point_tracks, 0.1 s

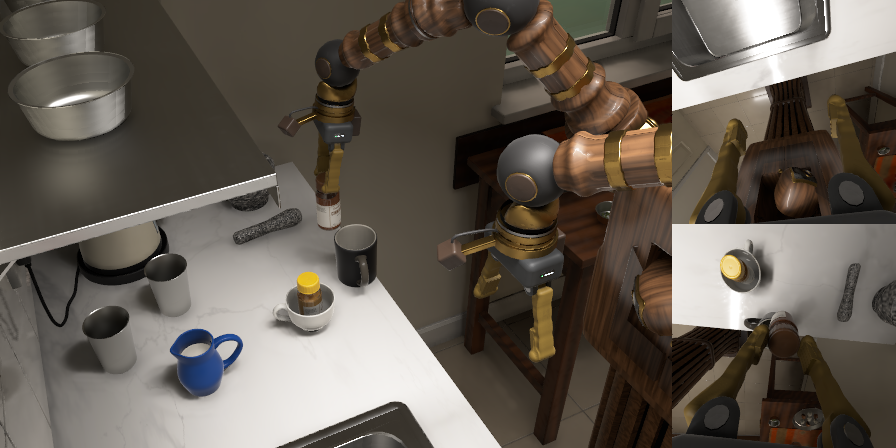R -15 -83 1225, -9 80 59, -27 -59 76, 38. L 210 111 840, 5 79 61, -40 -55 74, 100. Camera 924, -5 -78 -62
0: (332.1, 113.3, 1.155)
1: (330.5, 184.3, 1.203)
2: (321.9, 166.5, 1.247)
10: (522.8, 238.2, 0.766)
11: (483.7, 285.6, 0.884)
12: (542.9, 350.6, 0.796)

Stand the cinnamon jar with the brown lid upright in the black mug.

0: (355.7, 116.8, 1.157)
1: (350.7, 181.8, 1.219)
2: (347.2, 175.3, 1.235)
10: (523.6, 238.2, 0.766)
11: (484.0, 285.4, 0.884)
12: (543.2, 350.7, 0.796)
